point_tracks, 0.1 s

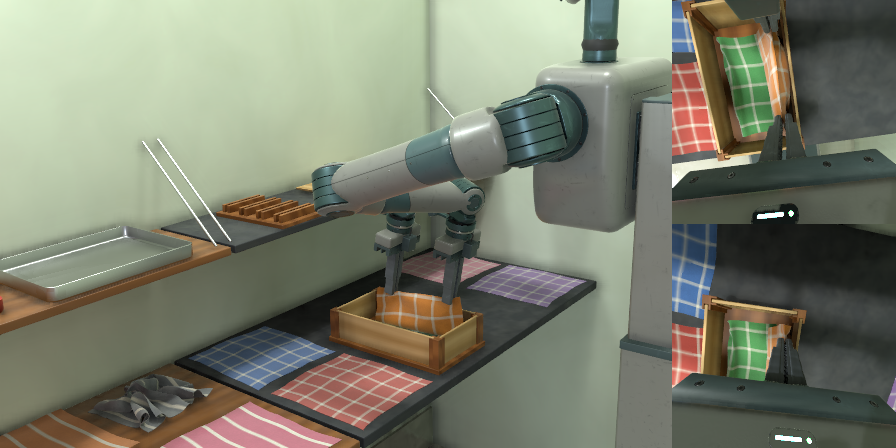R 139 162 2027, -9 91 41, 65 -26 72, 2. L 270 175 1914, -8 91 40, 65 -25 72, 7. Base. Camera 816, -4 -96 -27
0: (395.9, 244.4, 1.978)
1: (387.6, 288.6, 2.019)
2: (392.9, 285.8, 2.034)
10: (455.3, 251.0, 1.866)
11: (451.3, 294.6, 1.923)
12: (445.2, 298.2, 1.904)
base: (0.000, 0.000, 0.000)

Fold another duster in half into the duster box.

0: (391.8, 250.8, 1.967)
1: (384.1, 294.6, 2.011)
2: (390.0, 291.2, 2.028)
10: (449.9, 258.7, 1.855)
11: (447.0, 301.6, 1.914)
12: (441.2, 305.4, 1.897)
